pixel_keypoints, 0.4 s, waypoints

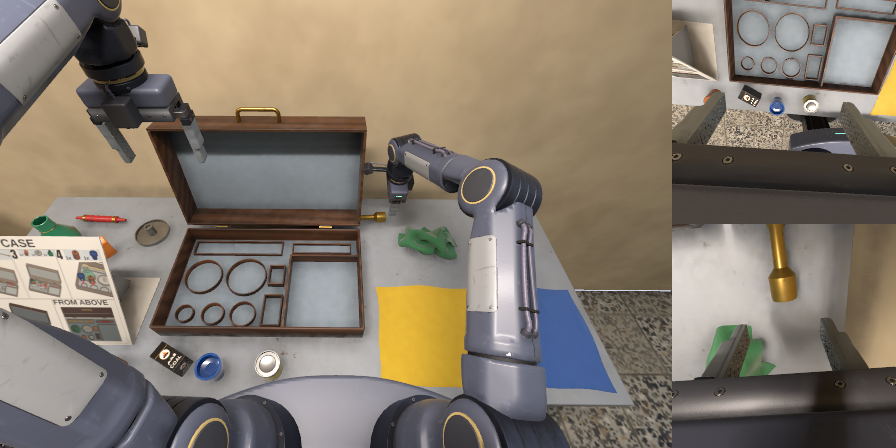R 170 -69 932, 0 51 86, 1 -86 51, 68. L -282 -115 498, 0 62 78, 100 0 0, 110. Base. Head 0 52. Camera 800, 0 -62 -79

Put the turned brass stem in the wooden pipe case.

R550449575545498568543469562 L288286501368394501289394501 B500500500
